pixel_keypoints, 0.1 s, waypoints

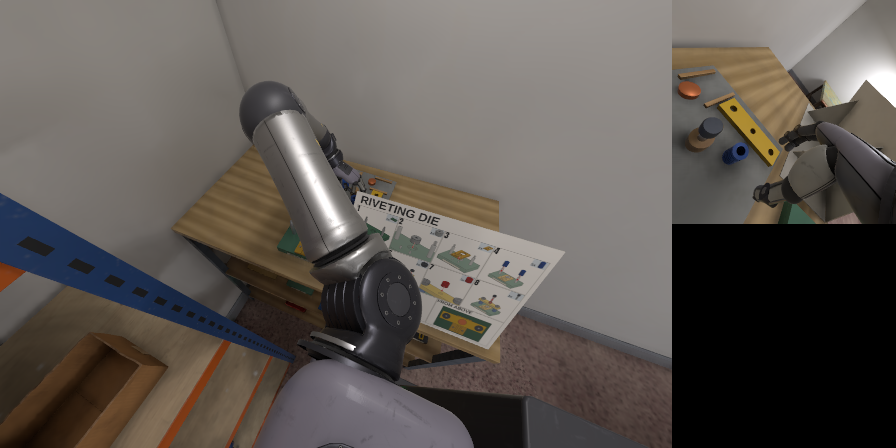R 44 -107 724, 0 58 82, 91 34 -24, 59, tips 13 4 105, 20 75 105, 6 75 105, -8 34 55. Base. Head -67 55. Camera 648, 0 -57 -82

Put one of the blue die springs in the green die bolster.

R521403534507442527527451532t500500500i500500499m500500500r500500500 B500500500 E503499
